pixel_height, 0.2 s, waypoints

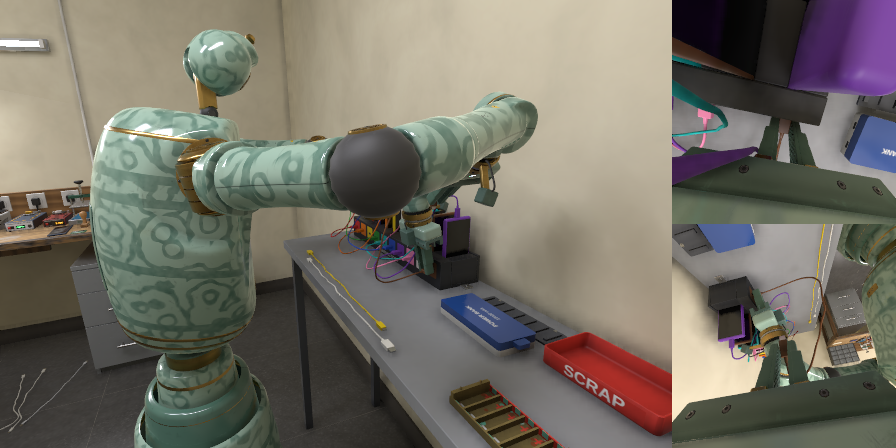R 192 151 721, -26 67 70, -94 0 -35, 11. L 205 354 858, 18 98 7, 35 0 -94, 15. Base. Camera 406, -1 26 96, 100 4 0

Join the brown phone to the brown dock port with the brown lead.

R438197253500500500489 L430266051502500496485
